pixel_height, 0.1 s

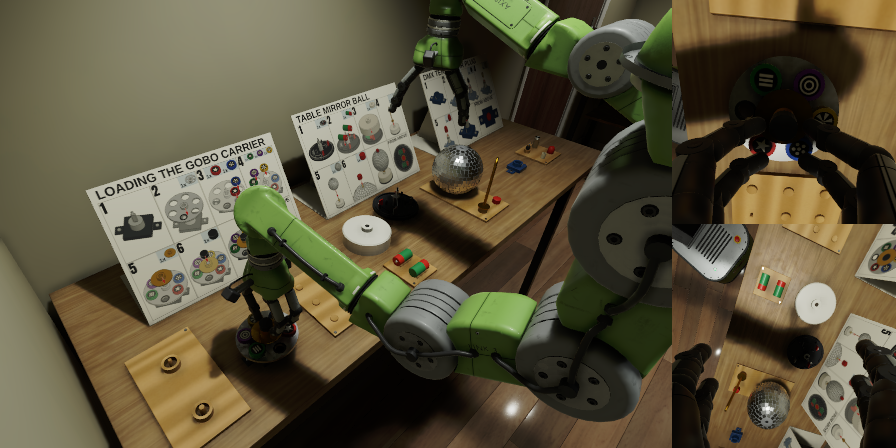R 201 330 832, -2 100 -1, -91 -1 41, 126, tips 18 -74 147, 18 74 147, -18 74 147, -18 -74 147. L -112 624 519, 0 100 0, -72 0 70, 32, tips 18 24 147, 18 -24 146, -18 -22 146, -18 22 146. Base. Camera 699, 1 61 79, 100 -2 0

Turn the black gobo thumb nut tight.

R428109369 L268314075500441500501t500499500i500500500m500499500r500501500 B500500500
